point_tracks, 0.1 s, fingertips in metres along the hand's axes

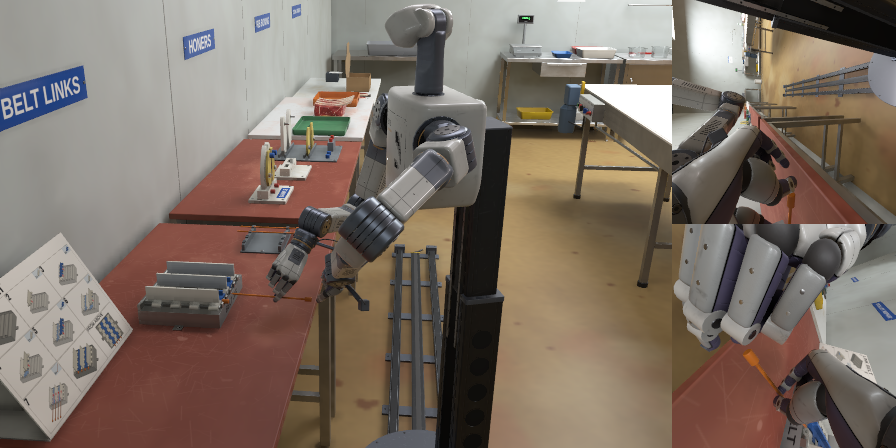R -155 191 1732, -52 78 36, -11 36 -93, 0, tips 15 39 124, 17 55 126, 6 43 69, -10 41 62, -21 40 55. L -32 192 1730, -56 54 62, -56 30 -77, 5, tips 16 -32 125, 15 -61 125, 6 -43 74, -10 -40 66, -21 -39 59. Base. Camera 848, 0 -93 -36
0: (298.8, 260.7, 1.688)
1: (277.1, 293.2, 1.741)
2: (275.6, 296.7, 1.723)
3 thumb: (0.015, 0.039, 0.124)
4 index: (0.017, 0.055, 0.126)
5 middle: (0.006, 0.043, 0.069)
6 ring: (-0.010, 0.041, 0.062)
7 little: (-0.021, 0.040, 0.055)
10: (348.9, 272.9, 1.655)
11: (320.1, 297.3, 1.720)
12: (325.5, 293.6, 1.739)
13 thumb: (0.016, -0.032, 0.125)
14 index: (0.015, -0.061, 0.125)
15 middle: (0.006, -0.043, 0.074)
16 ring: (-0.010, -0.040, 0.066)
17 little: (-0.021, -0.039, 0.059)
base: (0.000, 0.000, 0.000)

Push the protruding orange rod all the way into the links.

0: (295.0, 260.1, 1.689)
1: (274.4, 292.9, 1.743)
2: (272.7, 296.4, 1.724)
3 thumb: (0.016, 0.042, 0.123)
4 index: (0.017, 0.051, 0.125)
5 middle: (0.006, 0.043, 0.068)
6 ring: (-0.010, 0.041, 0.061)
7 little: (-0.021, 0.040, 0.056)
10: (349.0, 272.9, 1.655)
11: (320.1, 297.3, 1.720)
12: (325.6, 293.7, 1.739)
13 thumb: (0.016, -0.032, 0.124)
17 little: (-0.021, -0.039, 0.060)
